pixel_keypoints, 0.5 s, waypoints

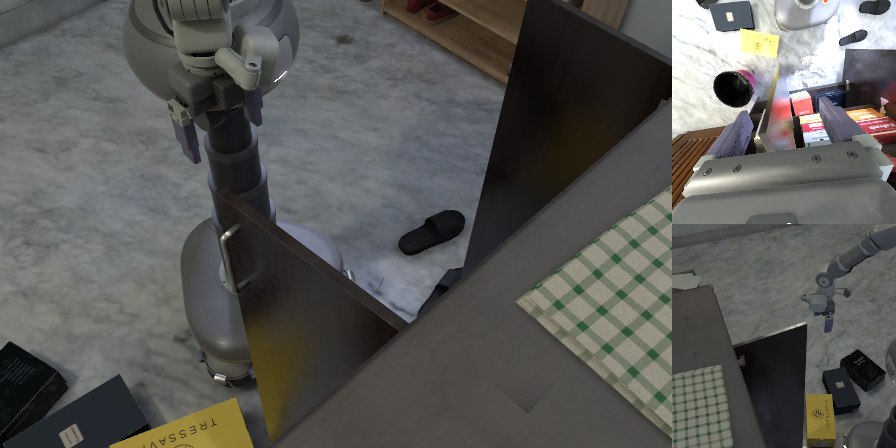R -154 -124 935, 1 62 78, 73 -54 42, 94. Camera 1882, -1 -62 -78

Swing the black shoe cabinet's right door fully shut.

R361311431382423460399398423
